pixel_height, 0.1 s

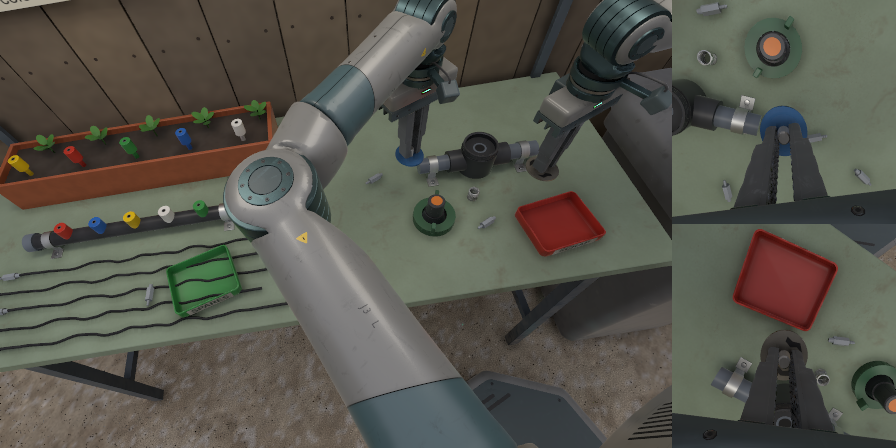R 334 573 463, -1 100 1, -86 0 -51, 13. L 93 573 517, 0 100 -1, -86 -1 -51, 13. Base. Camera 706, -8 85 52, 100 9 0

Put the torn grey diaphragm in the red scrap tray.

R568184117499500499498 L442137133500500500498 B500500500
